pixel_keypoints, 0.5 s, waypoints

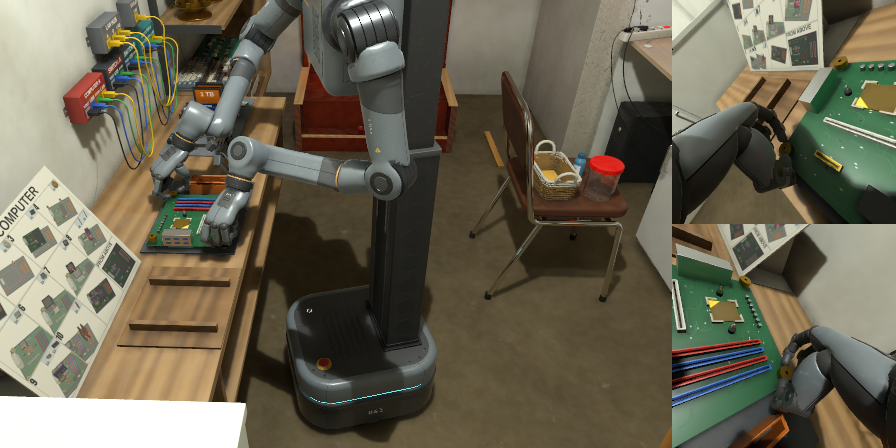R -436 -75 1517, 0 79 61, -81 36 -47, 9, tips 18 28 107, 25 63 108, 6 44 74, -13 40 65. L -268 43 1353, 1 80 60, 48 -53 70, 9, tips 18 -28 107, 25 -63 108, 6 -44 74, -13 -40 66. Base. Camera 872, 0 -80 -60

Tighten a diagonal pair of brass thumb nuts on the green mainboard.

R329399499340455498334459499t503521491i499480489m500500497r500500497 L381462502390520499386528503t502479491i498519489m500500498r500500497 B500500500
